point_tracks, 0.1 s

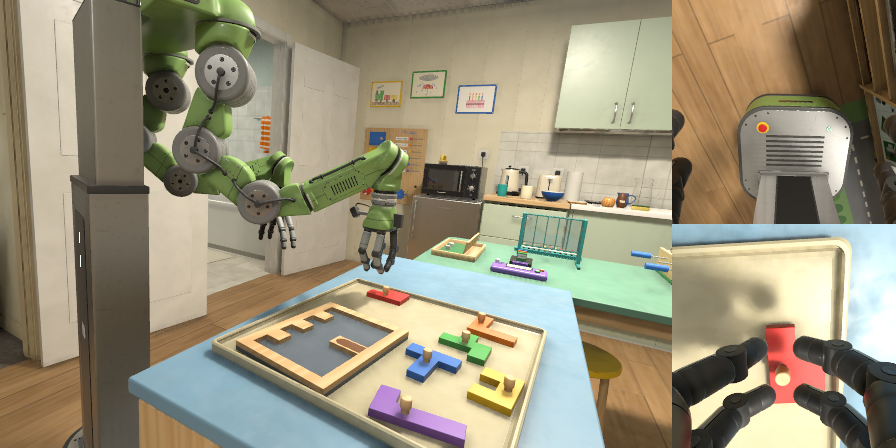R 101 102 902, -8 98 17, 58 -10 81, 16, tips 18 -18 146, 18 14 145, -18 14 145, -18 -14 145. L -203 55 1265, -8 98 17, 65 18 -74, 126, tips 18 74 147, 18 -74 147, -18 -74 147, -18 74 147. Base. Camera 331, 7 -98 -17
0: (381.2, 216.3, 0.882)
1: (372.7, 266.3, 0.888)
2: (379.9, 263.6, 0.917)
3: (0.018, -0.018, 0.146)
4: (0.018, 0.014, 0.145)
5: (-0.018, 0.014, 0.145)
6: (-0.018, -0.014, 0.145)
10: (277.3, 204.4, 1.245)
11: (287.5, 243.9, 1.211)
12: (264.5, 235.0, 1.319)
13: (0.018, 0.074, 0.147)
14: (0.018, -0.074, 0.147)
15: (-0.018, -0.074, 0.147)
16: (-0.018, 0.074, 0.147)
base: (0.000, 0.000, 0.000)

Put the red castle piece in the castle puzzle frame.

0: (386.0, 217.3, 0.872)
1: (375.7, 267.9, 0.876)
2: (386.6, 265.2, 0.906)
3: (0.018, -0.020, 0.147)
4: (0.018, 0.019, 0.147)
5: (-0.018, 0.019, 0.147)
6: (-0.018, -0.019, 0.147)
10: (277.3, 204.4, 1.245)
11: (287.5, 243.9, 1.211)
12: (264.6, 235.0, 1.319)
